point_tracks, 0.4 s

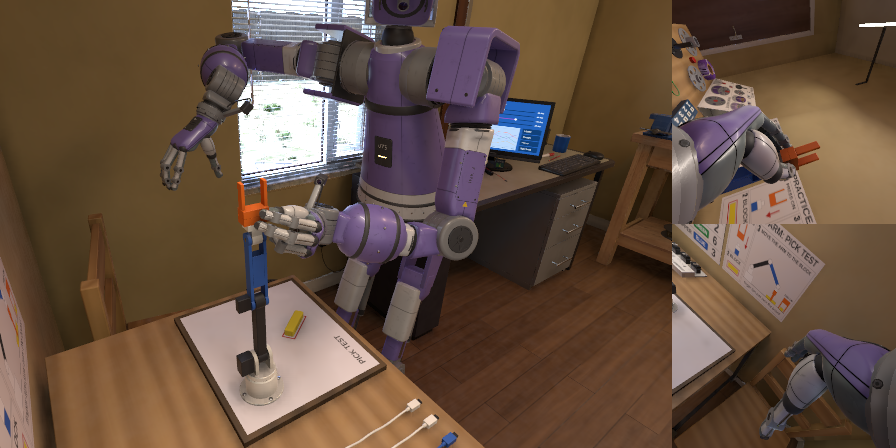R -319 -103 945, -4 90 44, -67 30 -68, 96, tips 15 -12 123, 21 106 124, 4 106 125, -13 107 122. L -105 -10 581, -71 -17 -68, -59 -38 72, 18, tips 15 -29 125, 24 -62 126, 6 -62 126, -10 -40 66. Base. Camera 574, 4 -90 -44
0: (189.7, 125.1, 0.893)
1: (217.3, 172.3, 0.984)
2: (171.7, 183.7, 0.905)
3: (0.015, -0.012, 0.123)
4: (0.021, 0.106, 0.124)
5: (0.004, 0.106, 0.125)
6: (-0.013, 0.107, 0.122)
10: (323.1, 229.9, 0.663)
11: (254.5, 211.4, 0.595)
12: (266.8, 221.1, 0.568)
13: (0.015, -0.029, 0.125)
14: (0.024, -0.062, 0.126)
15: (0.006, -0.062, 0.126)
16: (-0.010, -0.040, 0.066)
base: (0.000, 0.000, 0.000)

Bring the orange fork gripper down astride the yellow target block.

0: (189.6, 125.1, 0.892)
1: (217.2, 172.3, 0.984)
2: (171.6, 183.7, 0.905)
10: (321.9, 229.4, 0.665)
11: (255.4, 212.7, 0.593)
12: (261.8, 217.2, 0.578)
13: (0.017, -0.053, 0.117)
14: (0.022, -0.048, 0.121)
15: (0.005, -0.051, 0.121)
16: (-0.010, -0.040, 0.061)
